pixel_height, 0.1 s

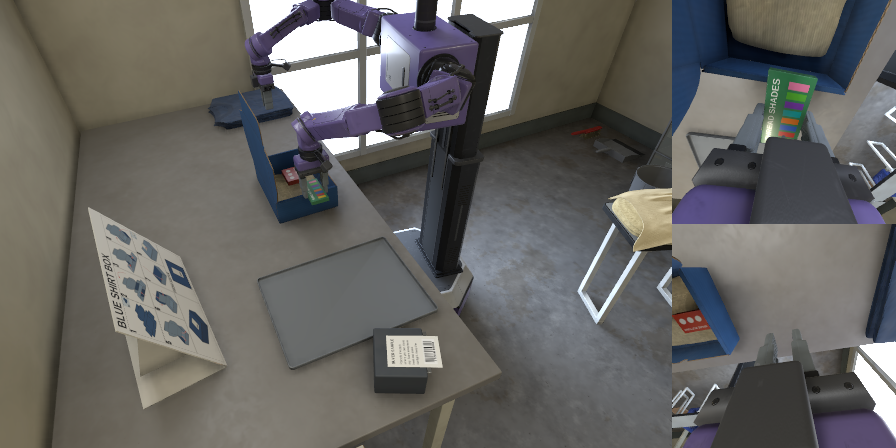R -285 697 1468, 0 100 0, -39 0 92, 24. L -100 773 1029, 1 100 -1, 93 -1 37, 54. Base. Camera 894, -3 66 75, 100 5 0

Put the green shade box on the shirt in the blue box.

R267103197500500500500 L303178108501499501495 B500500500
